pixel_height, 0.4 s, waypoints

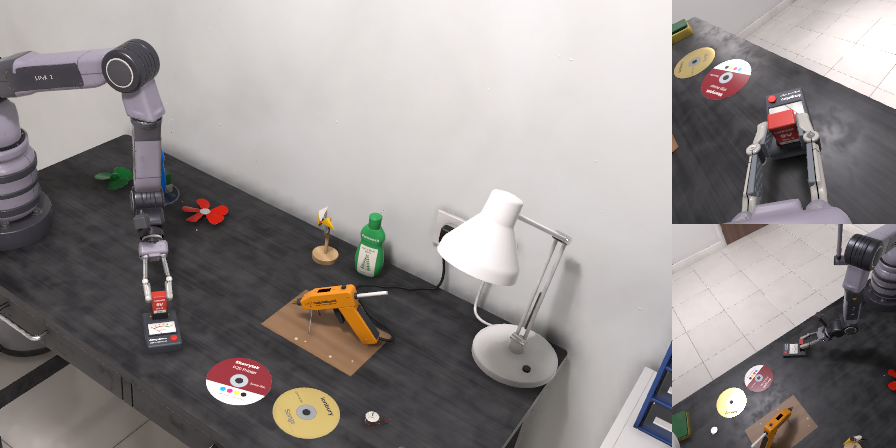R -241 988 1196, 25 53 -81, -96 0 -30, 25. Camera 1060, 6 55 83, 99 -10 0

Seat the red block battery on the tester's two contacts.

R158295062495500498488
